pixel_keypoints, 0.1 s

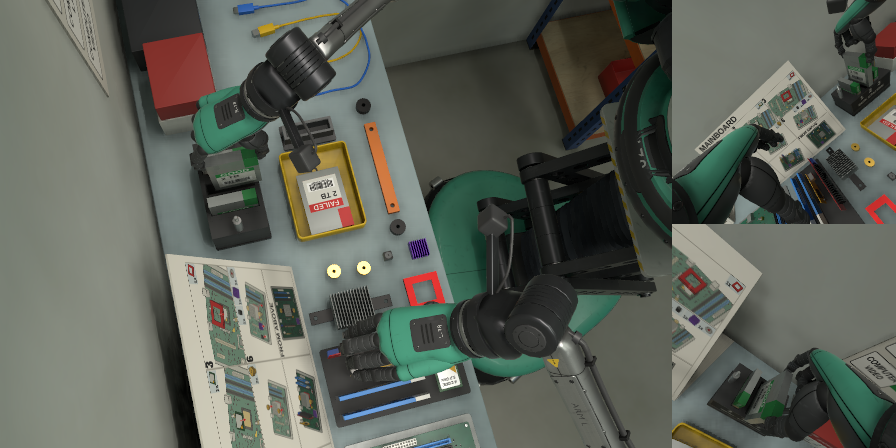R -145 -91 887, -4 25 97, -97 22 -10, 43, tips 16 8 125, 15 88 126, 7 45 63, -10 43 56, -22 41 51. L 75 132 778, -6 26 96, 99 -12 9, 96, tips 15 12 123, 21 -106 124, 4 -106 125, -12 -107 122, -28 -104 102. Base. Camera 1026, 6 -26 -96

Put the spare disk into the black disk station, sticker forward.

R374350499403397499369408500t503540491i503459492m500500500r500500500l501499501 L578645499607651499514670499 B500500500
